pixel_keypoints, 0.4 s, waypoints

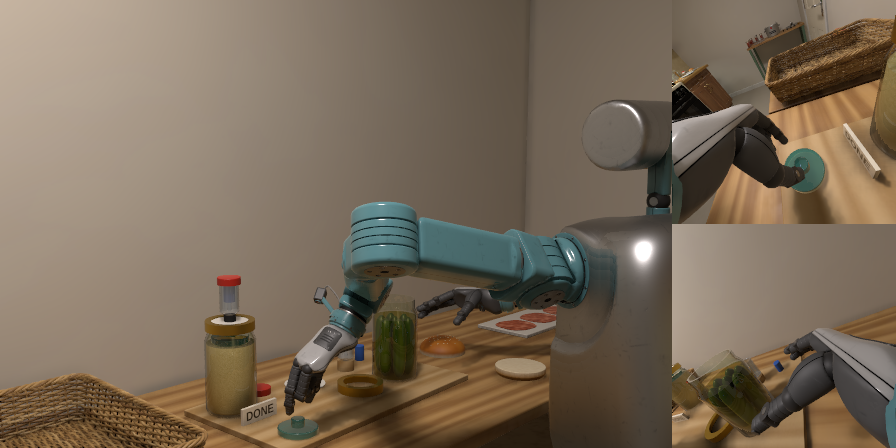R 223 197 1666, -78 41 -47, -55 -10 83, 96, tips 15 -12 123, 21 106 124, 4 106 125. L -60 298 1297, -27 92 27, 47 -11 87, 27, tips 15 -17 125, 15 -76 126, 6 -43 74. Base. Camera 529, -1 -99 -13

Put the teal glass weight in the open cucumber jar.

R640597500 L483670500470759498457770501t500500500i500500499m500500500 B500500500
